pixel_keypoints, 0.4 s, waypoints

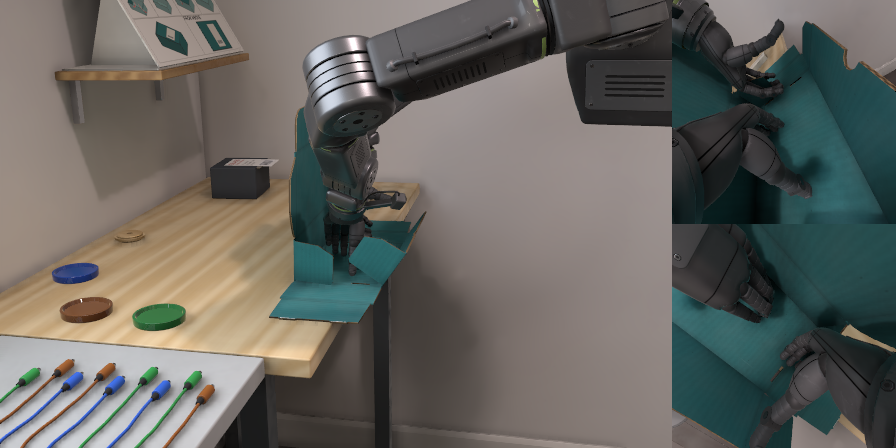R 77 3 1432, 65 76 7, -73 59 34, 81, tips 13 -28 91, 17 70 105, 2 69 106, -11 69 100, -24 61 92. L 25 61 1335, -3 96 29, 5 29 -96, 81, tips 13 8 104, 17 -87 105, 4 -89 105, -11 -91 102, -23 -87 86. Base. Camera 1221, -3 -96 -28

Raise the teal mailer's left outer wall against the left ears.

R500440503563488501527536501t500500500m503502498r504500504l500500500 L516457501515572502512545498t500501499i500499499m499500500l500500500 B500500500
